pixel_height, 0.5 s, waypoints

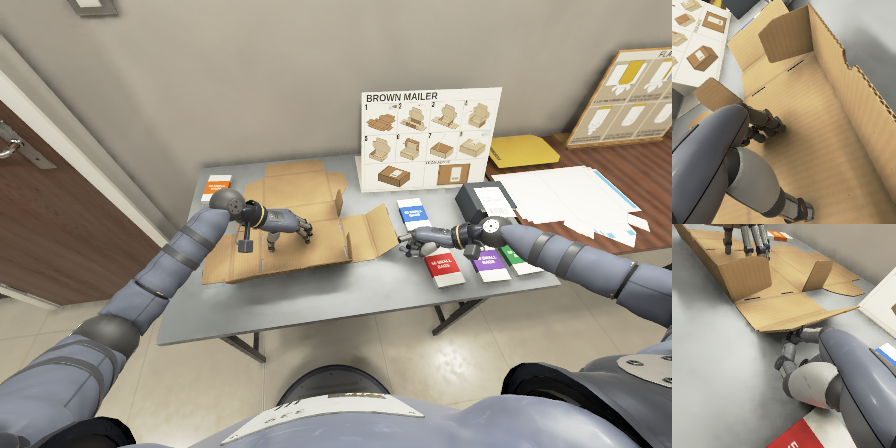R 205 626 337, -36 91 -23, -73 -12 67, 0, tips 33 78 95, 28 109 122, 5 40 64, -10 38 59, -22 37 54. L -132 612 379, 0 100 1, -95 0 -32, 88, tips 15 4 124, 21 -98 126, 4 -101 124, -12 -100 122, -27 -98 105. Base. Head -6 54. Camera 628, 0 81 59, 100 0 0

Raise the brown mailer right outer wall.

R393257023508506490500t500500500i501501500m500500500r500500500l500500500 L289246000497500504501t500500501i500499500m500500501r500500500l500498500 B500500500 E501500
